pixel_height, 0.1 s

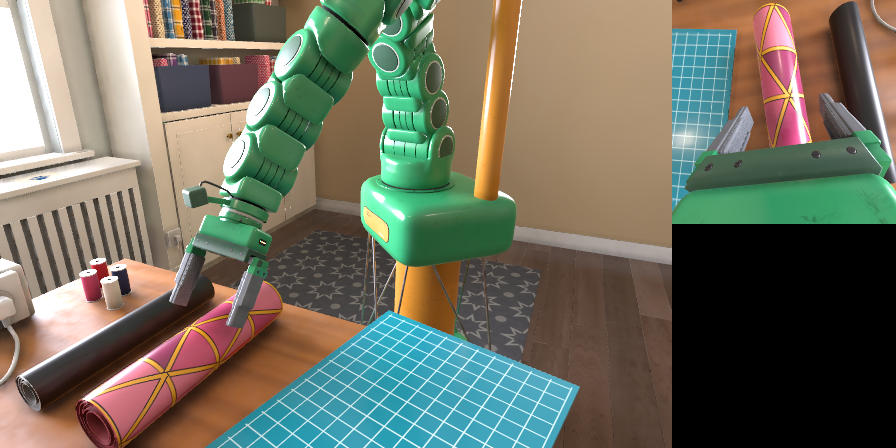R -185 318 528, -33 80 -50, -88 -7 48, 94. Camera 409, -1 35 94, 100 2 0

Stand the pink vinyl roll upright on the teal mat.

R199330063500500500500
